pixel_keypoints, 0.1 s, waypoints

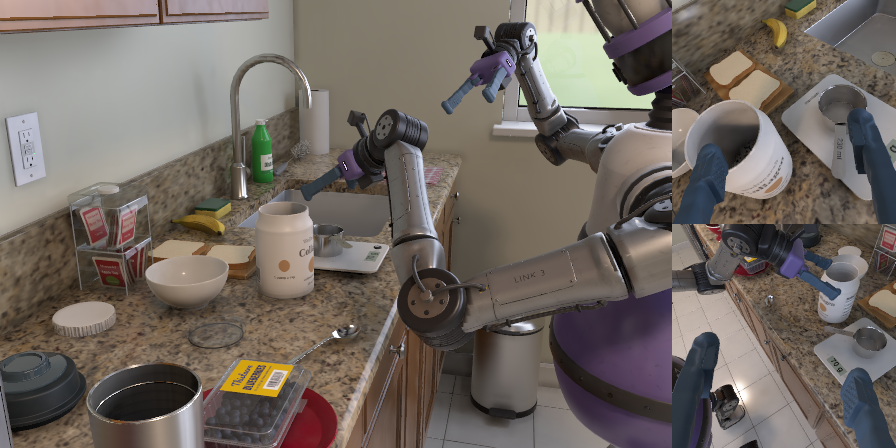R 265 -248 1349, -57 71 -42, -55 5 83, 100. L -11 -71 1264, -56 37 74, 72 -22 66, 98. Camera 1438, -1 -95 -31

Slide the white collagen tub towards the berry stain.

R658260500 L509401472488437473444457459
